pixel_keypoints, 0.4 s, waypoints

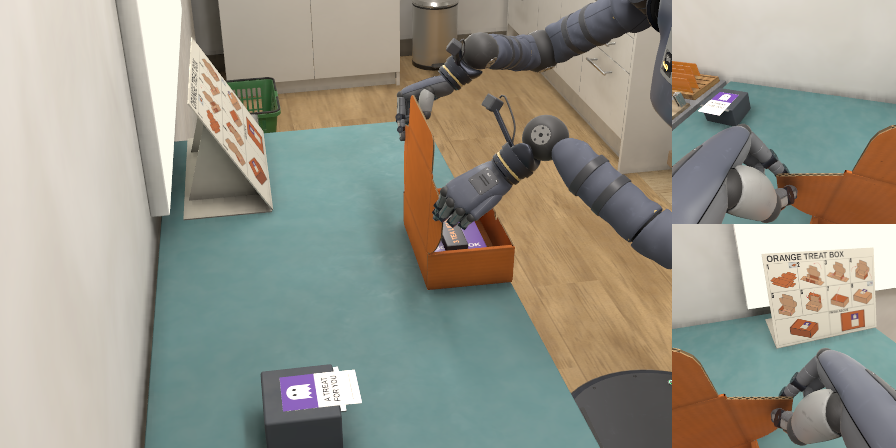R 143 -180 1841, -24 97 -3, -88 -20 42, 0, tips 14 40 124, 17 52 126, 6 45 63, -10 42 56, -22 42 51. L 179 -16 1554, -34 50 80, 76 -35 54, 0, tips 14 -39 124, 17 -52 125, 6 -45 62, -10 -42 57, -22 -41 51. Base. Camera 952, -4 -87 -50

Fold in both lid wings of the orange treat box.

R619298490594377486585371491t505513496i503486494m500500500r500500500l501499501 L670421531621469519617475517t504488496i502513494m500500500r499499499l501501500 B500500500
